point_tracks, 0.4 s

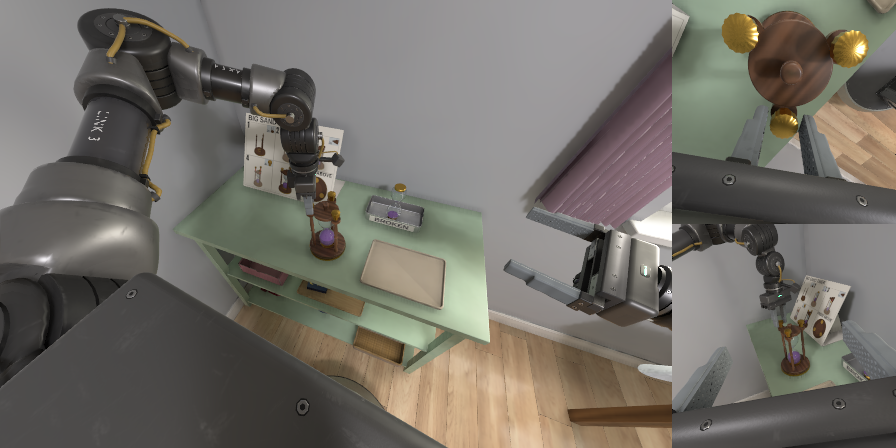R 285 24 333, -76 -44 48, 64 -63 44, 110. L -75 -53 638, 0 66 75, 6 75 -66, 32. Camera 1450, 0 -66 -75
0: (641.4, 285.4, 0.275)
1: (514.5, 270.6, 0.304)
2: (537.8, 212.5, 0.361)
10: (304.1, 168.9, 0.548)
11: (308.4, 210.9, 0.621)
12: (308.8, 198.1, 0.655)

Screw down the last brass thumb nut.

0: (641.1, 285.4, 0.275)
1: (514.3, 270.6, 0.304)
2: (537.6, 212.5, 0.361)
10: (304.2, 169.2, 0.547)
11: (316.1, 208.0, 0.628)
12: (301.5, 201.1, 0.647)
